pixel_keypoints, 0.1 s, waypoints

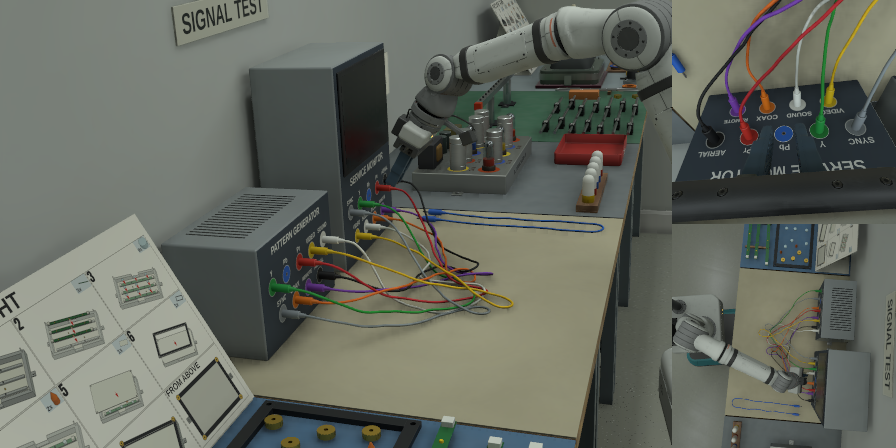R 113 -90 1711, -40 79 47, -37 33 -87, 23. Camera 631, -7 -94 -33

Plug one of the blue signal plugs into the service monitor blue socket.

R607338551584410549578419550
